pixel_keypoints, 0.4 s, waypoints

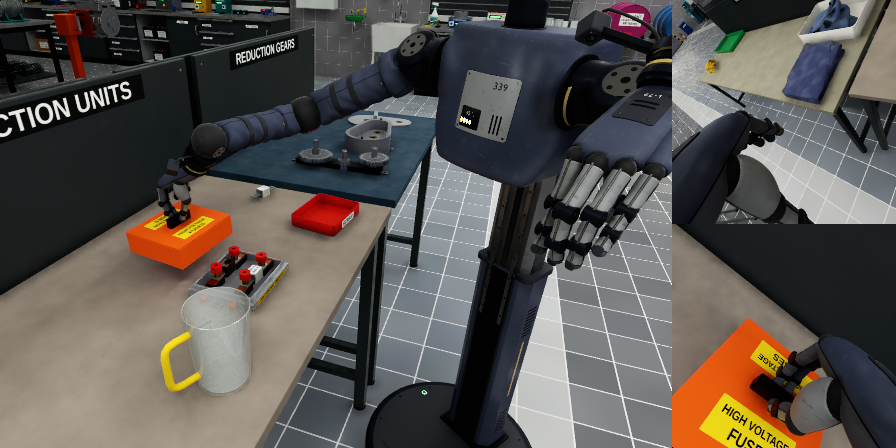R -374 -21 1090, -2 87 50, -93 -20 31, 9, tips 17 34 124, 23 59 125, 6 58 125, -10 43 56, -22 42 50. L 239 4 448, -2 88 48, 82 -26 52, 96, tips 15 12 123, 21 -106 124, 4 -106 125, -13 -107 122, -28 -104 102. Base. Camera 659, 2 -88 -48

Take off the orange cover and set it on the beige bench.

R325441530336509531330506528t502526490i498487495m499490495r500500500l501499500 L782320500 B500500500
